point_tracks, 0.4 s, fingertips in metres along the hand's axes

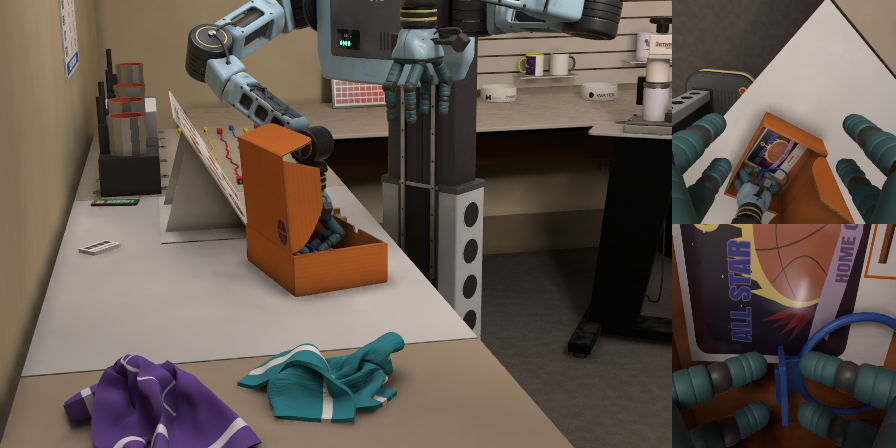R -52 63 1941, -3 97 24, -91 8 -41, 18, tips 19 -17 109, 19 17 109, -19 16 109, -19 -17 109. L 134 -186 1631, 2 96 26, -60 22 -77, 81, tips 19 49 131, 19 -48 131, -19 -48 131, -19 48 131. Base. Camera 575, -2 -97 -26
0: (309.3, 195.4, 1.912)
1: (317.0, 254.7, 1.948)
2: (299.1, 256.4, 1.933)
3 thumb: (0.019, -0.017, 0.109)
4 index: (0.019, 0.017, 0.109)
5 middle: (-0.019, 0.016, 0.109)
6 ring: (-0.019, -0.017, 0.109)
10: (417.4, 35.2, 1.599)
11: (400.1, 113.6, 1.592)
12: (433.3, 105.5, 1.669)
13 thumb: (0.019, 0.049, 0.131)
14 index: (0.019, -0.048, 0.131)
15 middle: (-0.019, -0.048, 0.131)
16 ring: (-0.019, 0.048, 0.131)
base: (0.000, 0.000, 0.000)

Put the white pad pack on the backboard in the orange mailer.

0: (311.9, 174.4, 1.906)
1: (320.6, 234.1, 1.943)
2: (300.6, 235.9, 1.926)
3 thumb: (0.019, -0.019, 0.109)
4 index: (0.019, 0.020, 0.109)
5 middle: (-0.019, 0.019, 0.109)
6 ring: (-0.019, -0.020, 0.109)
10: (417.3, 35.2, 1.599)
11: (400.1, 113.6, 1.592)
12: (433.2, 105.5, 1.669)
15 middle: (-0.019, -0.049, 0.131)
16 ring: (-0.019, 0.049, 0.131)
